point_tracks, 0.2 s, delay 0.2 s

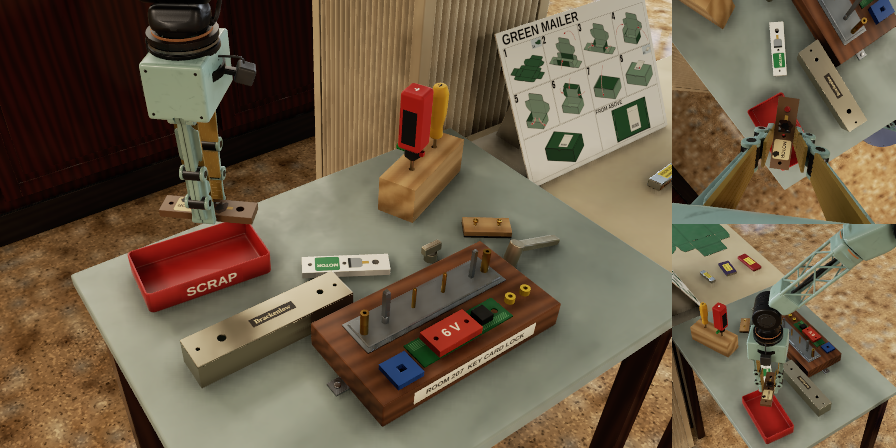R -188 -37 1043, 1 78 63, -15 62 -77, 37. Base. Camera 778, 0 -78 -63
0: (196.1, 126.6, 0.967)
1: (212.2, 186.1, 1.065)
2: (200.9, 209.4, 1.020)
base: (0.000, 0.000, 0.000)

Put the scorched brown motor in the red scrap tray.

0: (186.0, 159.0, 1.013)
1: (192.3, 214.5, 1.108)
2: (200.2, 235.1, 1.069)
